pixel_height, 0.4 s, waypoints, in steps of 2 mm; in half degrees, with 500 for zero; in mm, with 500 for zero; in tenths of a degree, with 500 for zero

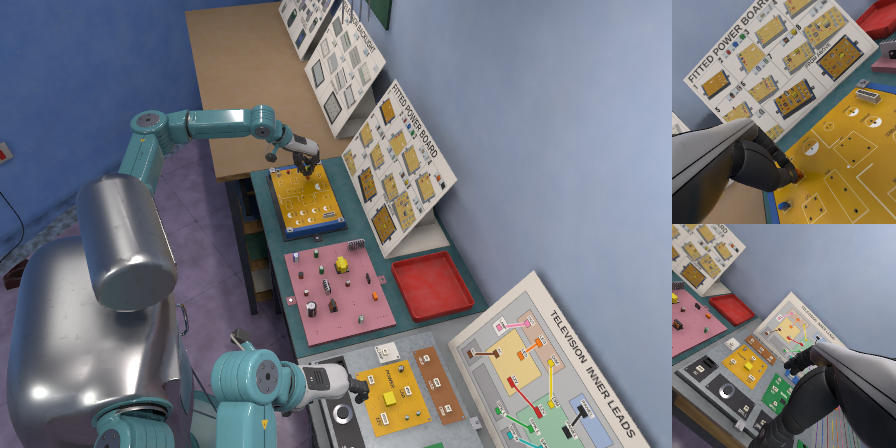R 4 796 296, 0 100 0, 96 0 28, 96, tips 15 -12 123, 21 106 124, 4 106 125. L -50 1005 1050, 5 100 1, -96 5 -28, 0, tips 15 -41 125, 17 -52 126, 7 -43 74. Base. Camera 1916, 3 76 65, 100 -3 0

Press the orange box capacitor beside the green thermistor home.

R322400560 L307174448500500501500t501489496i502512495m500500495 B500500500
